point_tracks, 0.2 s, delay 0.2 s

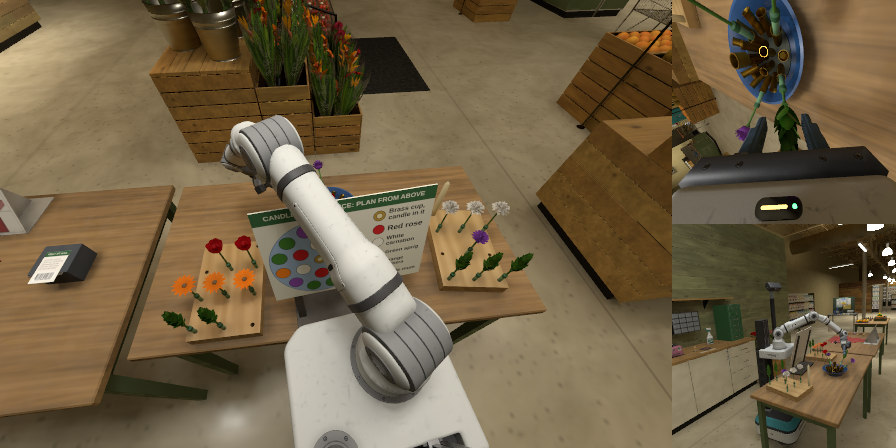R -181 -148 957, 56 23 79, -75 54 37, 49. Base. Head -14 54. Camera 830, 0 -59 -81
0: (261.3, 170.6, 0.862)
1: (293.0, 177.7, 0.944)
2: (280.5, 188.7, 0.970)
base: (0.000, 0.000, 0.000)
head: (-0.239, 0.940)

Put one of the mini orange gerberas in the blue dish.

0: (256.0, 168.0, 0.844)
1: (288.8, 175.5, 0.926)
2: (276.2, 186.7, 0.952)
